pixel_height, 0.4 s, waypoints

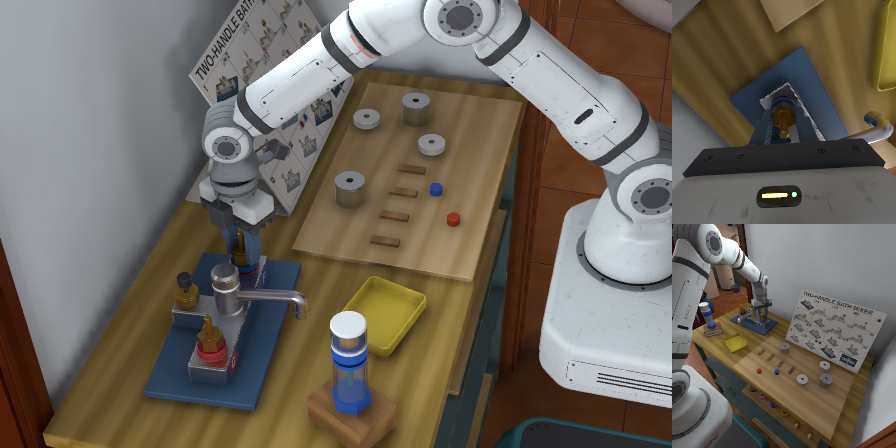R -183 1145 1271, 0 100 0, 77 0 -64, 32. Camera 1230, -2 65 76, 100 3 0

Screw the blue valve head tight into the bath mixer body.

R242249084500576500488
